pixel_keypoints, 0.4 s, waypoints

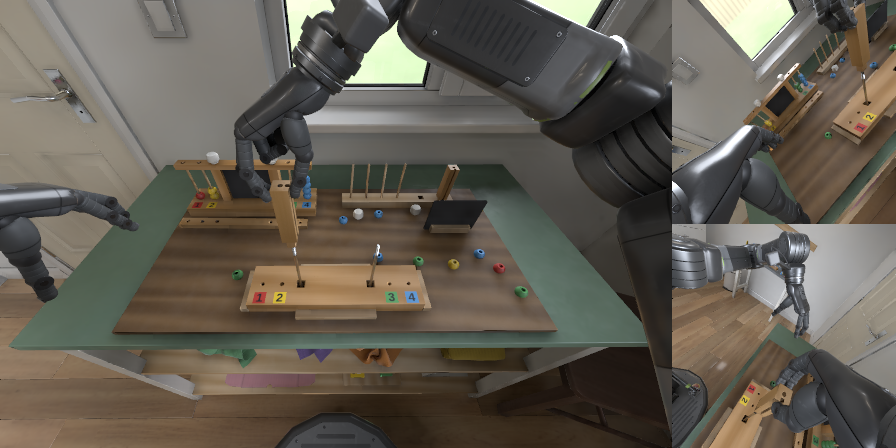R -73 -46 317, 0 78 62, -100 3 -3, 18, tips 15 30 124, 23 64 125, 6 63 125, -10 43 56, -22 42 51. L -332 40 326, 0 69 72, -26 70 -67, 96, tips 15 12 123, 21 -106 124, 4 -106 125, -13 -107 122, -28 -104 102. Base. Head 0 37. Camera 487, 0 -69 -72

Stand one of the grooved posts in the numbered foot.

R429309530454455522436456523t501519494i500491498m500491496r500500500l501499501 L171435505213598504293498503 B500500500 E498501
